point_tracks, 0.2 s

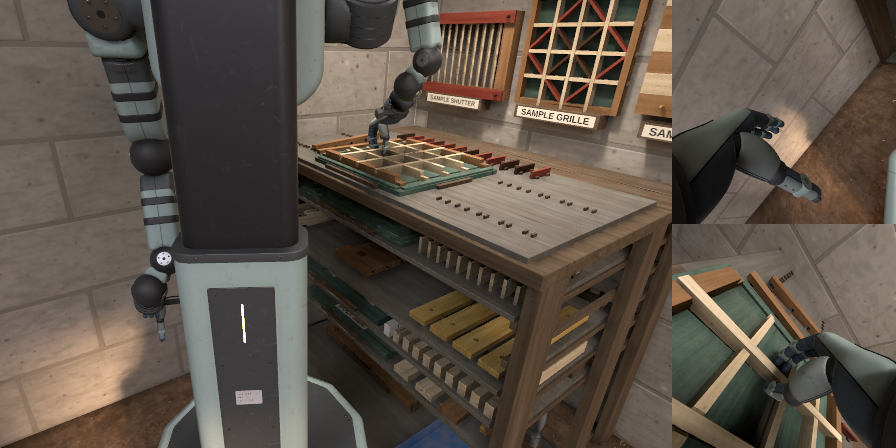R 120 -206 1162, 3 90 44, -50 -36 78, 21, tips 12 22 104, 20 55 105, 4 57 105, -8 34 52. L -442 251 1047, -6 89 46, 50 43 -76, 81, tips 13 10 103, 18 -89 104, 3 -89 105, -11 -90 102. Base. Camera 1150, 3 -92 -40
0: (379.1, 104.2, 1.110)
1: (382.9, 150.3, 1.146)
2: (374.2, 146.9, 1.178)
3: (0.012, 0.022, 0.104)
4: (0.020, 0.055, 0.105)
5: (0.004, 0.057, 0.105)
6: (-0.008, 0.034, 0.052)
10: (151.0, 284.3, 0.992)
11: (161.2, 336.5, 1.009)
12: (154.0, 312.0, 1.085)
13: (0.013, 0.010, 0.103)
14: (0.018, -0.089, 0.104)
15: (0.003, -0.089, 0.105)
16: (-0.011, -0.090, 0.102)
base: (0.000, 0.000, 0.000)

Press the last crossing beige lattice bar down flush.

0: (379.3, 102.2, 1.108)
1: (382.9, 148.4, 1.144)
2: (374.5, 145.2, 1.175)
3: (0.013, 0.022, 0.105)
5: (0.005, 0.055, 0.105)
6: (-0.008, 0.034, 0.055)
10: (151.0, 284.3, 0.992)
11: (161.1, 336.6, 1.009)
12: (153.9, 312.1, 1.085)
